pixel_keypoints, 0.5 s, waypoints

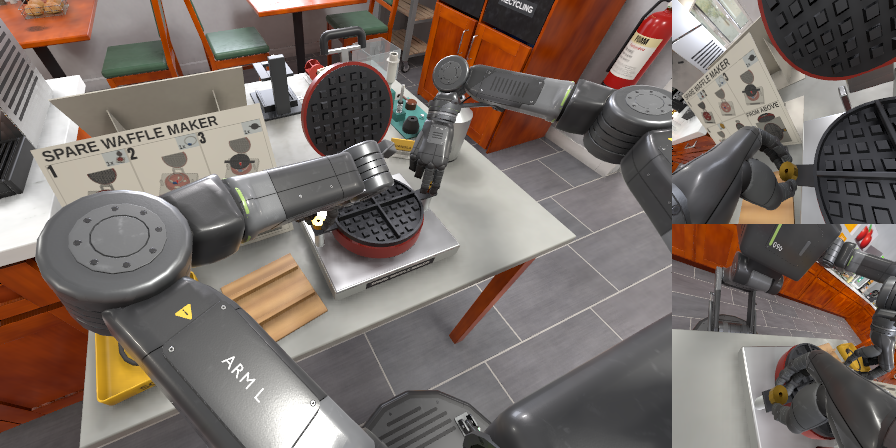R 215 -92 716, 1 64 77, -34 72 -60, 18, tips 14 30 124, 24 65 125, 5 62 125, -10 43 56, -22 42 51. L -36 -6 643, -1 64 76, 80 47 -39, 20, tips 15 -30 124, 23 -65 125, 6 -64 125, -10 -43 56, -22 -42 51. Base. Camera 1394, 0 -64 -77

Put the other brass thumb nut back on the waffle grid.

R607373501598438487589440515t503516495i498490497m500494498r500500500l500500500 L478429500480502499481489500t500484496i499508498m500508497r500500500l500500500 B500500500
